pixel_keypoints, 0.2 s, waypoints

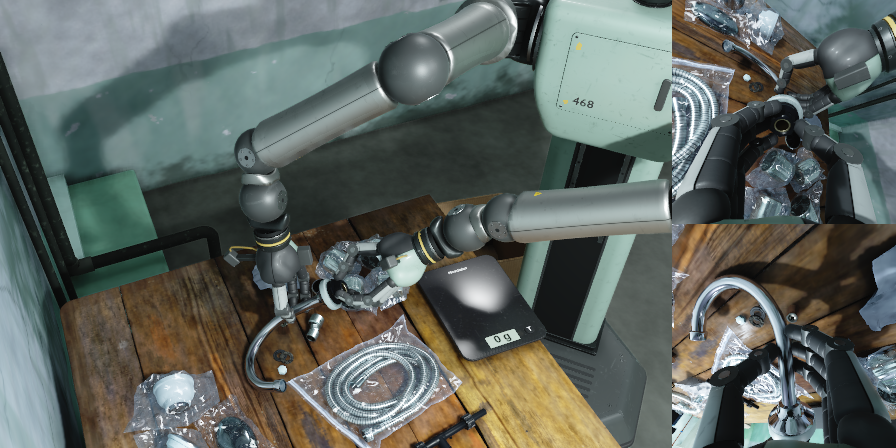R -80 152 1335, 16 83 54, 13 -56 82, 11, tips 0 -15 144, 23 10 146, 0 14 146, -23 11 146. L 18 106 1296, -83 43 36, -39 -90 18, 25, tips 0 21 145, 23 -12 146, 0 -22 147, -23 -13 146. Camera 1111, -1 -71 -70

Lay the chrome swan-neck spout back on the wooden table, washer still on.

R441546500454631503456620496t500518492i500497499m500477488r500484491 L569548498506580494514601503t500476490i500510496m500518495r500510496
